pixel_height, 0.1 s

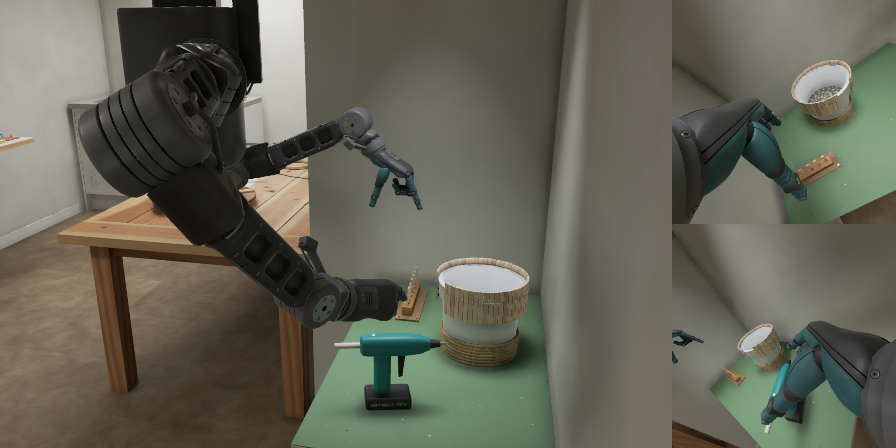R 50 462 991, -4 52 86, 100 1 4, 72, tips 15 -12 123, 15 106 124, 6 43 75, -10 40 66. L 141 446 1502, 0 100 -1, -96 0 28, 72, tips 15 12 123, 16 -105 124, 6 -43 75, -10 -40 66. Camera 735, 0 31 95, 100 2 0

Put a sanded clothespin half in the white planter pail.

R372295273500497500499t500500500i500500500m500500500r500500500 L392202289500497500499t500500500i500500500m500500500r500500500
